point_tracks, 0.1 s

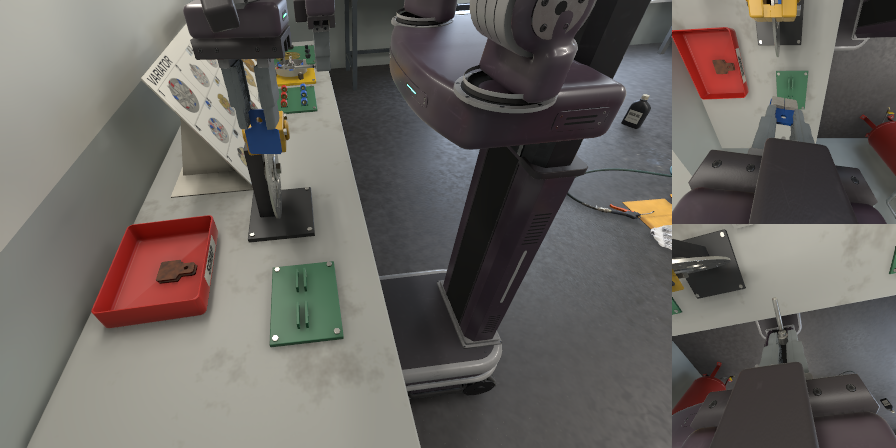R -27 -327 709, 4 73 68, -10 -67 73, 12. L -96 -134 433, 4 74 67, 99 3 -10, 23. Base. Camera 1303, -4 -73 -68
0: (317.3, -8.4, 0.628)
1: (322.4, 64.4, 0.698)
2: (321.3, 59.0, 0.721)
10: (234.4, 1.5, 0.352)
11: (274.6, 114.6, 0.431)
12: (240.3, 114.6, 0.435)
base: (0.000, 0.000, 0.000)

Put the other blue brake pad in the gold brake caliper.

0: (317.2, -8.5, 0.628)
1: (322.1, 63.3, 0.702)
2: (321.4, 60.0, 0.717)
10: (226.3, -25.5, 0.365)
11: (257.2, 89.9, 0.443)
12: (244.5, 87.6, 0.451)
